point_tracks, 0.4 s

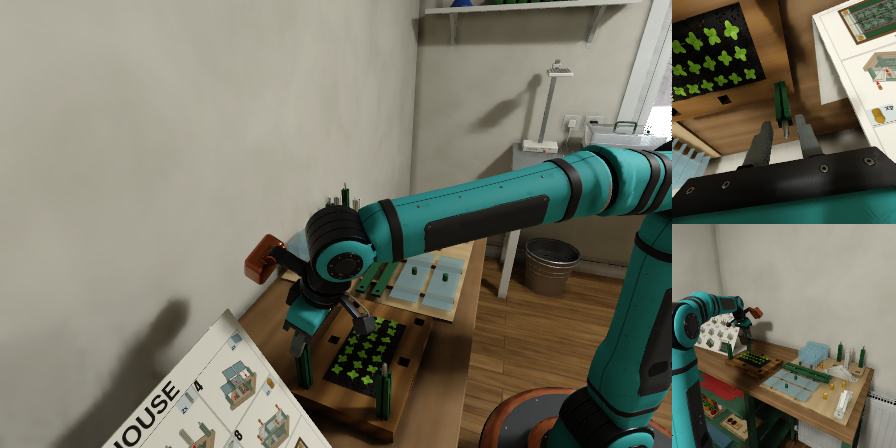R -57 200 646, -27 77 57, -43 44 -79, 32. Camera 620, -4 -88 -47
0: (319.1, 292.9, 0.577)
1: (309.2, 329.5, 0.666)
2: (294.0, 350.4, 0.625)

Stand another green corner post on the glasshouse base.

0: (317.7, 238.6, 0.619)
1: (315.0, 280.4, 0.710)
2: (296.2, 294.8, 0.673)
